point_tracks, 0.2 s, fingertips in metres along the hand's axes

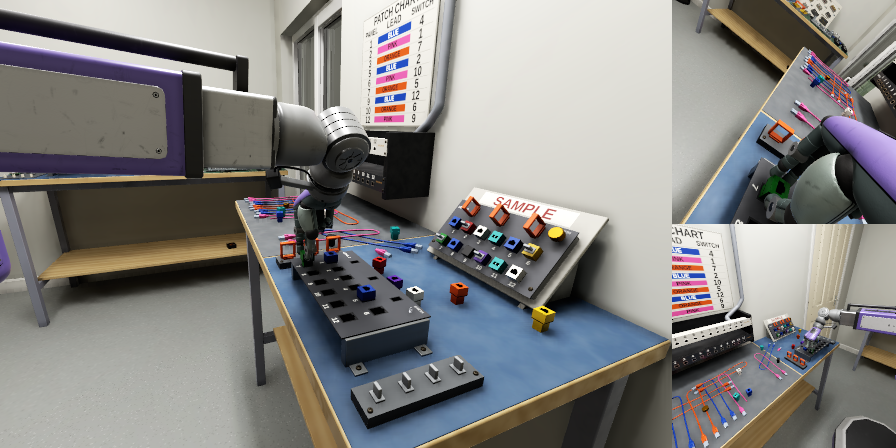R -54 48 574, -5 95 30, -32 -30 90, 14, tips 15 32 122, 23 60 122, 6 62 123, -8 28 64, -17 31 56. Base. Camera 285, 2 -96 -29
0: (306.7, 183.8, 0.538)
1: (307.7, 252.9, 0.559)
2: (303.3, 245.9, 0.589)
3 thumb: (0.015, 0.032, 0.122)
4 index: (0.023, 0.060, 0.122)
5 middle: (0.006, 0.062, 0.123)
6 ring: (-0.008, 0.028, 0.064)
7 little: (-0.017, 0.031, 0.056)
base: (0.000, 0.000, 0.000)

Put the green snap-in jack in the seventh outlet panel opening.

0: (306.7, 187.3, 0.539)
1: (306.7, 254.5, 0.566)
2: (304.1, 250.3, 0.585)
3 thumb: (0.015, 0.033, 0.122)
4 index: (0.023, 0.061, 0.122)
5 middle: (0.007, 0.062, 0.123)
6 ring: (-0.008, 0.029, 0.064)
7 little: (-0.017, 0.031, 0.057)
